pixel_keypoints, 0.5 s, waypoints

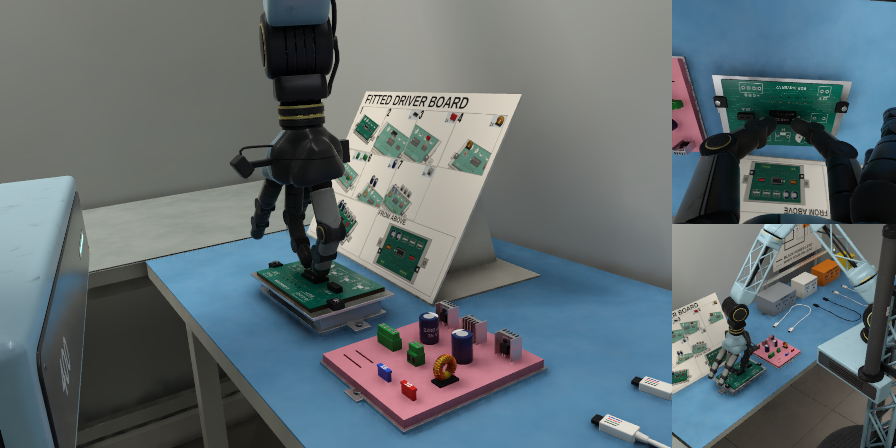R -32 43 787, 7 96 27, -50 -20 84, 18, tips 0 -22 176, 30 124 157, 0 19 178, -30 124 157. Camera 1098, -7 -96 -27

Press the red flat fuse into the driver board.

R472401468485538475475531464t500505500i500500500m500494499r500500500
